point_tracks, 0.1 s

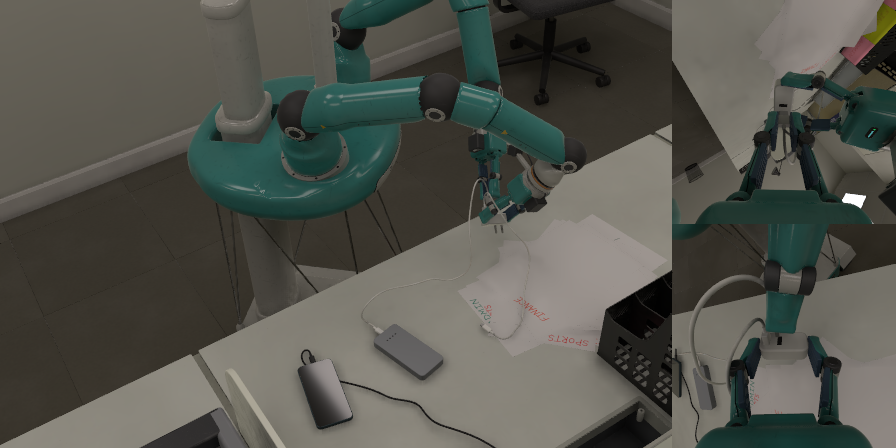R 353 -17 1803, -48 51 71, 82 -3 57, 59. L 341 -70 1818, -1 97 -24, 55 -19 -81, 14. Camera 1276, -8 -76 -65
0: (530.9, 185.4, 1.717)
1: (482.6, 215.6, 1.780)
2: (508.1, 214.7, 1.825)
10: (487.1, 140.4, 1.846)
11: (494.4, 189.9, 1.804)
12: (483.5, 193.4, 1.832)

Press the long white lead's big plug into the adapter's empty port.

0: (530.8, 185.3, 1.718)
1: (484.4, 215.4, 1.784)
2: (506.3, 214.7, 1.823)
10: (487.0, 140.2, 1.846)
11: (492.0, 190.5, 1.810)
12: (485.7, 192.5, 1.826)
